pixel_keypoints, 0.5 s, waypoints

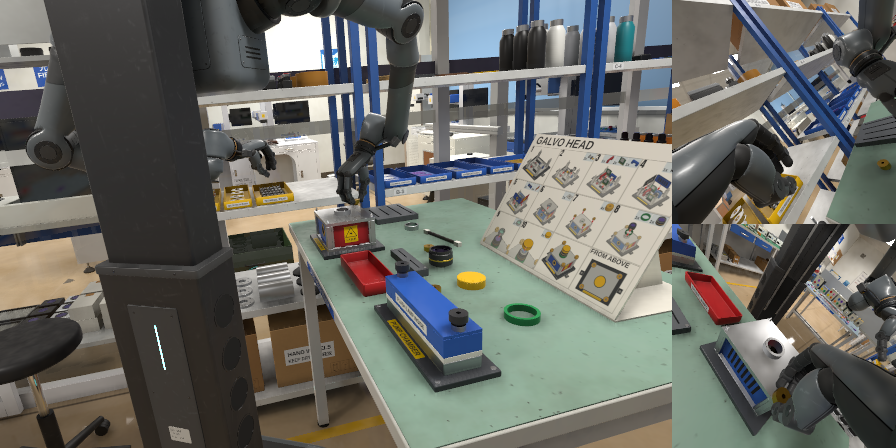R 58 -74 1217, 9 96 28, -83 23 -52, 17, tips 16 30 123, 25 64 124, 6 63 124, -13 40 65. L -202 -163 1249, 35 62 70, -32 78 -54, 12, tips 16 -32 123, 25 -61 124, 6 -61 125, -13 -40 67. Base. Camera 377, -8 -96 -28

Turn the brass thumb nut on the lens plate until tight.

R514399500521461488514460510t503523492i499489497m500490496r500500494 L412371499t500500500i500500500m500500500r500500500 B500500500
